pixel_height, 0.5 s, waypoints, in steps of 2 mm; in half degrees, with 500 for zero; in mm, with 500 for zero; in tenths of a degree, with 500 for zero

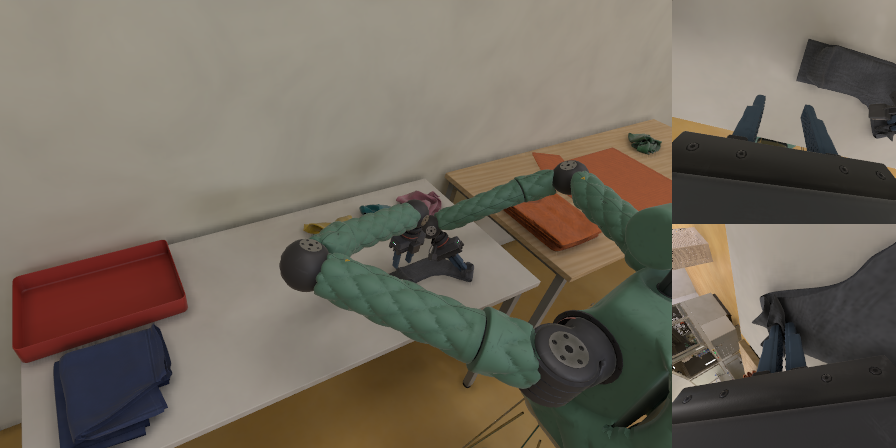R 581 1164 1172, 70 64 -30, -59 76 25, 6. L 313 1038 1054, 0 100 0, 84 0 54, 45. Base. Camera 1990, 6 65 76, 100 -9 0

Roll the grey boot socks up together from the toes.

R461266413500500500501 L401261476500500500500 B500500500
